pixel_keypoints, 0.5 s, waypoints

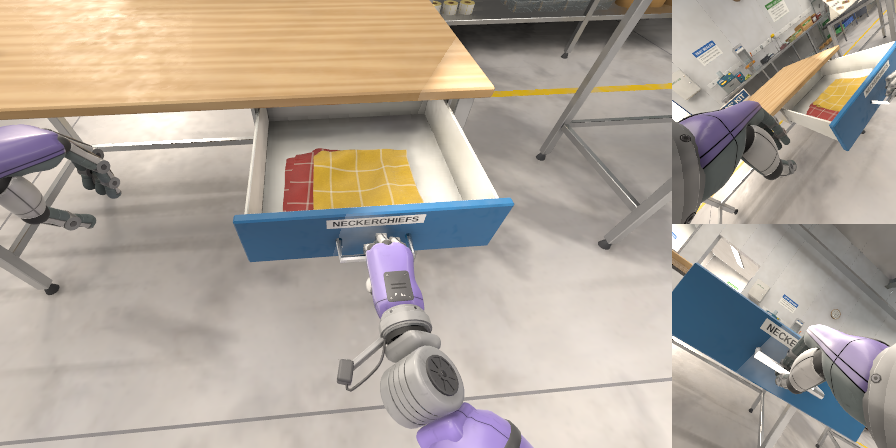R 60 55 530, -6 -12 99, -6 -99 -12, 0, tips 15 42 124, 21 52 125, 4 51 124, -13 50 122. L -282 -24 371, 9 41 91, -34 87 -35, 26, tips 15 -27 124, 21 -68 125, 4 -68 125, -13 -68 122. Base. Head -5 52. Camera 1150, 0 -62 -79

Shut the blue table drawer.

R551578494535556495534538495t505535480i498477488m501492495r501493496 L149367499249491502271446497t500500500i500500500m500501500r500500500 B501500500 E499500
